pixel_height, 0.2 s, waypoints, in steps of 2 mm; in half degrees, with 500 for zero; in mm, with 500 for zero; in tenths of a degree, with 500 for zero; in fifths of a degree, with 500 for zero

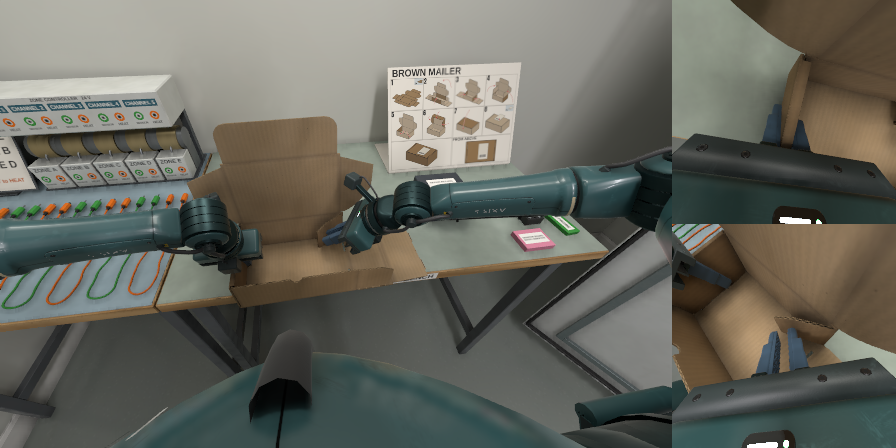R -12 428 378, -67 70 27, 36 -1 93, 13. L -202 458 334, -7 93 37, 99 1 17, 9. Base. Head -8 46. Camera 1332, 0 72 70, 100 0 0

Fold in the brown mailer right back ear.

R344237451500485500501 L243260437500500501491 B500500500
